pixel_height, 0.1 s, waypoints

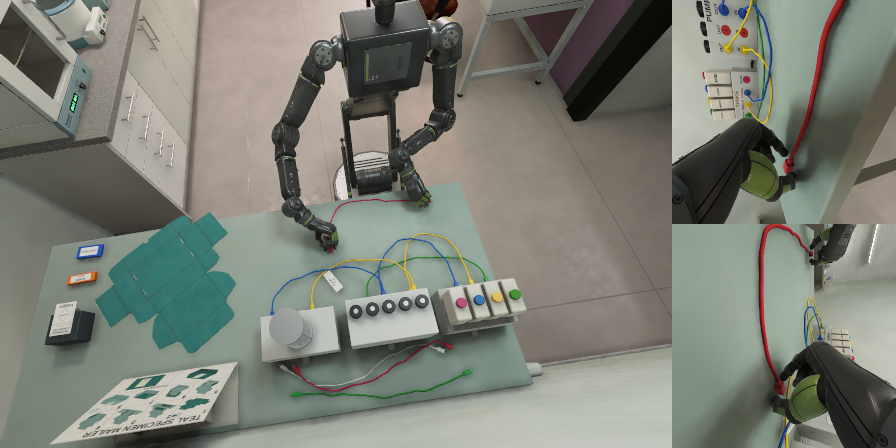R -110 1162 437, 12 71 -69, 99 -1 17, 13, tips 14 27 125, 15 67 126, 6 43 74, -10 41 66, -21 39 59. L 287 1163 633, 71 70 -7, 9 0 100, 13, tips 15 -27 124, 15 -67 125, 6 -43 74, -10 -40 66, -21 -39 59. Base. Camera 1175, -7 91 42, 100 7 0

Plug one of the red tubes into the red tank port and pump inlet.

R329246011500500500499t500500500i500500500m500500500r500500500l500500500 L425199011500500500496t501496499i501505499m500500499r500499499l501500499 B500499500
